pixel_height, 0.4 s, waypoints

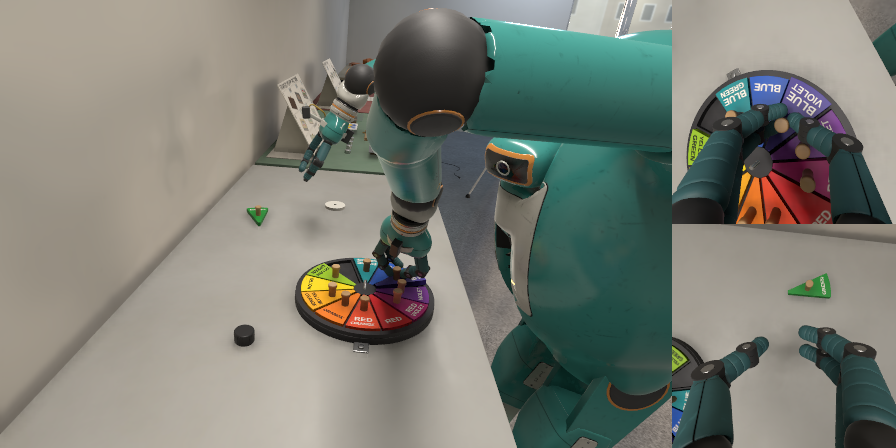R -48 312 990, -46 88 -5, -10 1 100, 32, tips 0 -25 145, 12 24 146, -12 24 146. L 140 408 720, 5 87 50, 83 24 -50, 3, tips 0 12 145, 12 -4 144, -12 -11 147. Base. Camera 460, 2 41 91, 100 -5 0

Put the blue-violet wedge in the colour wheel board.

R307170148500500500501t500500500i500501500m500500500 L397272045497500505497t500494498i500500500m500508497 B500500500
